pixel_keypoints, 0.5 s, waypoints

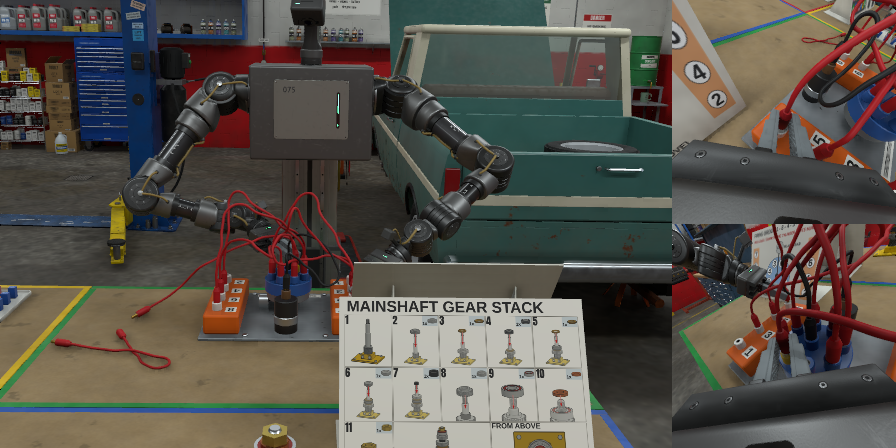R -114 82 1817, 68 47 -56, -69 18 -70, 15. L 52 162 1661, -74 61 -30, -53 -23 82, 15. Base. Camera 697, 2 -96 -26

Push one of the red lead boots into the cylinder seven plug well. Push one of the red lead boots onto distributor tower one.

R427518501459550499453552504 L556559501517604498522607505 B500500500
